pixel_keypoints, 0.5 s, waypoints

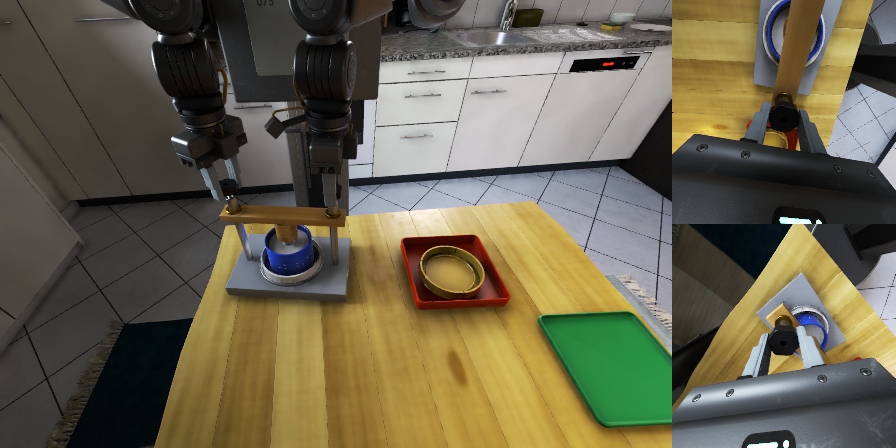R -207 -69 573, 3 75 66, 53 -58 62, 36. L -7 -59 557, 3 75 66, 10 -66 74, 37. Base. Camera 1324, -3 -75 -66

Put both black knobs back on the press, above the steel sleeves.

R372357505381456509403438499 L492360501498440496492464505 B500500500
